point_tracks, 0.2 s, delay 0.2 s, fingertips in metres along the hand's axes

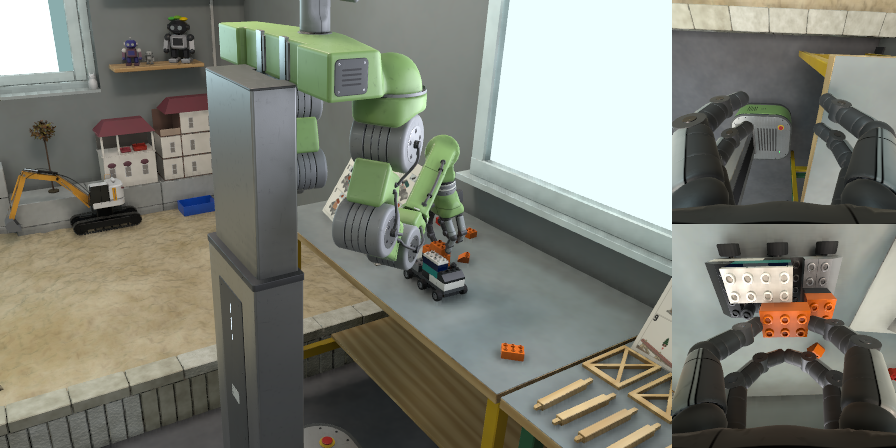R 289 47 1602, 14 87 47, -47 -36 80, 41, tips 19 -27 146, 18 30 146, -18 5 140, -18 -5 140. L -241 -66 1983, -2 92 40, 86 -19 47, 72, tips 18 44 147, 18 -44 146, -18 -43 147, -18 43 147. Base. Camera 798, 2 -92 -40
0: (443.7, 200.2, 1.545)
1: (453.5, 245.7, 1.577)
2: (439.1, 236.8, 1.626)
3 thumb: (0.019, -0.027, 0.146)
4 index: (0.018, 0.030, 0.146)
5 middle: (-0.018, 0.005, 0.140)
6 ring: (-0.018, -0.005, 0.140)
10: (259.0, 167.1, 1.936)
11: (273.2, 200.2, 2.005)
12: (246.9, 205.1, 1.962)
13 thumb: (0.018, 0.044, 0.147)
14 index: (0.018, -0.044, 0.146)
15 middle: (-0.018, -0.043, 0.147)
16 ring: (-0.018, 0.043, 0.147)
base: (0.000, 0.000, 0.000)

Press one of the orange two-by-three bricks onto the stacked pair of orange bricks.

0: (442.7, 205.4, 1.549)
1: (450.7, 249.6, 1.587)
2: (439.8, 242.7, 1.624)
3 thumb: (0.019, 0.004, 0.134)
4 index: (0.020, -0.012, 0.127)
5 middle: (-0.018, -0.010, 0.131)
6 ring: (-0.018, 0.010, 0.131)
10: (258.8, 167.1, 1.935)
11: (273.0, 200.1, 2.005)
12: (246.8, 205.1, 1.962)
15 middle: (-0.018, -0.044, 0.147)
16 ring: (-0.018, 0.044, 0.147)
